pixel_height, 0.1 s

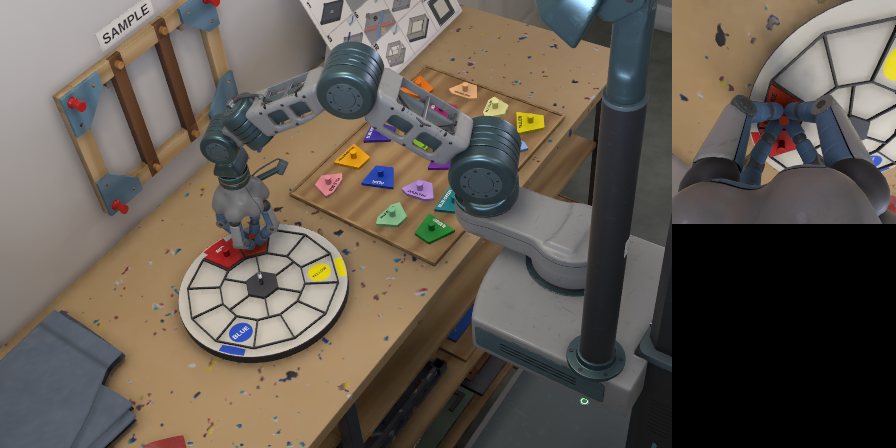R -345 1345 1278, 0 100 0, -23 0 -97, 9, tips 0 -14 155, 14 0 155, 0 14 155, -14 0 155. Base. Camera 1388, -9 72 69, 99 13 0

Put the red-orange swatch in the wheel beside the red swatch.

R250236046500500500502t500498500i501500501m500502500r498500500 B500500500
